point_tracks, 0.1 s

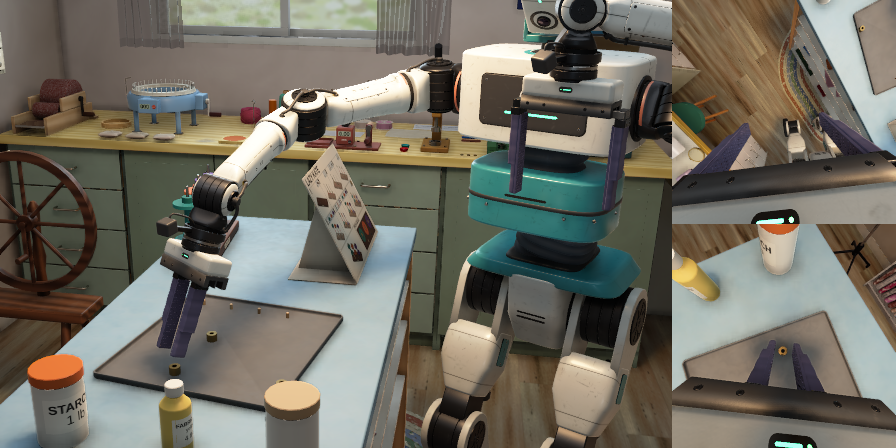R -271 200 1293, -29 96 6, -68 -25 69, 32. L 327 -46 1139, -1 95 32, -81 -20 55, 128. Base. Camera 1419, 1 -95 -32
0: (191.2, 275.0, 1.286)
1: (179.7, 349.8, 1.275)
2: (162.9, 338.8, 1.310)
10: (568.5, 109.1, 1.100)
11: (512.2, 182.6, 1.180)
12: (610.9, 200.2, 1.098)
base: (0.000, 0.000, 0.000)

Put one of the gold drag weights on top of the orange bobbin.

0: (191.0, 284.6, 1.291)
1: (179.7, 359.1, 1.280)
2: (163.0, 348.0, 1.315)
10: (568.4, 109.2, 1.100)
11: (512.2, 182.7, 1.180)
12: (610.8, 200.2, 1.098)
base: (0.000, 0.000, 0.001)
